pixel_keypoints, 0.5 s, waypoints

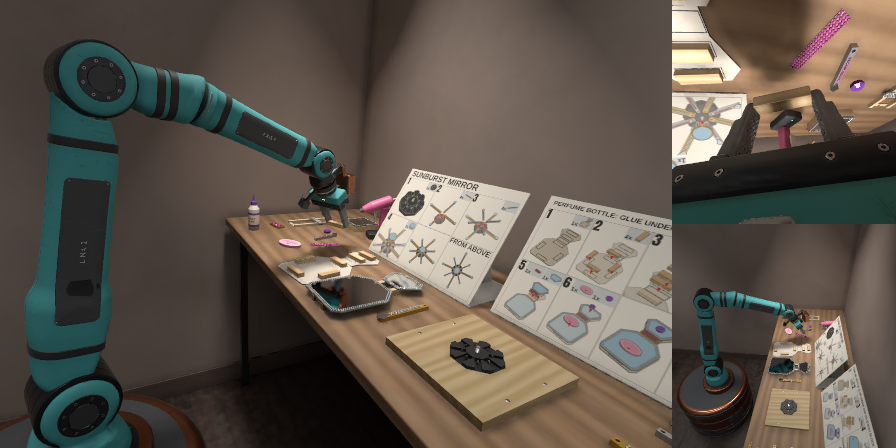R 3 -9 1188, 26 74 62, -79 -21 58, 59. Base. Camera 408, 6 -96 -27

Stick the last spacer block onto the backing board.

R497480425519534413504524423 B500500500
